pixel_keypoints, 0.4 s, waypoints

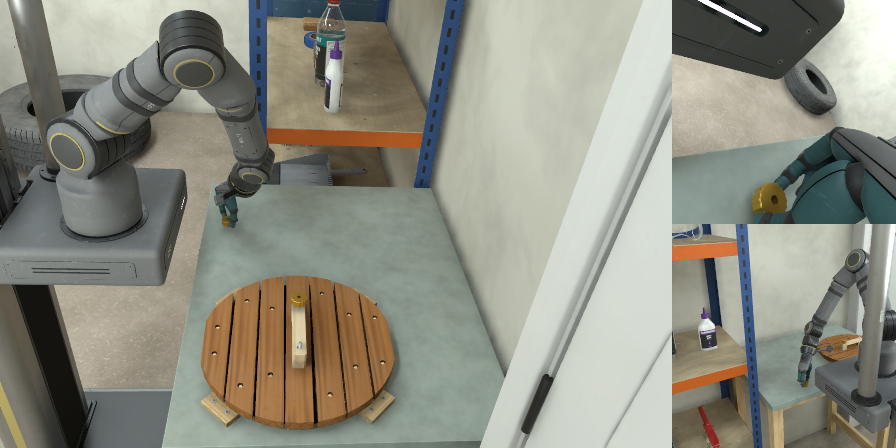R -237 -13 1270, -7 81 58, -58 -51 64, 13, tips 13 21 105, 13 56 105, 5 37 62. Base. Camera 759, 7 -81 -58

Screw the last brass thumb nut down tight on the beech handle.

R391416483396491487391484480t501518495i502483495m500500495 B500501500
